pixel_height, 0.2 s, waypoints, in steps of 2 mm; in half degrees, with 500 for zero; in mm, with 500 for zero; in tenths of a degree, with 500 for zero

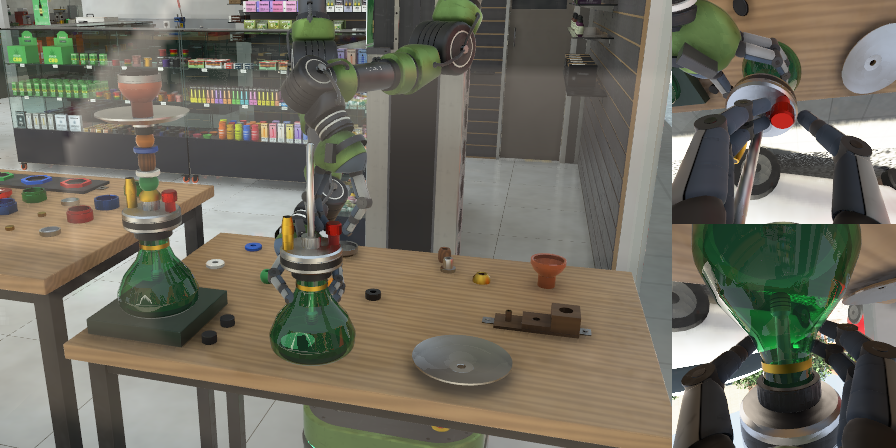R -45 475 1082, 21 46 -86, 97 0 23, 60, tips 0 -37 145, 12 45 146, -12 35 146. L -3 354 1088, -8 98 -17, 88 -1 -48, 29, tips 0 24 146, 12 -22 146, -12 -23 147. Base. Camera 1277, 0 31 95, 100 0 0

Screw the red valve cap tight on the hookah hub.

R310292400500500500485t500533490i500475496m500474492 L334223461500500500495t500495500i500504500m500505500 B500500500
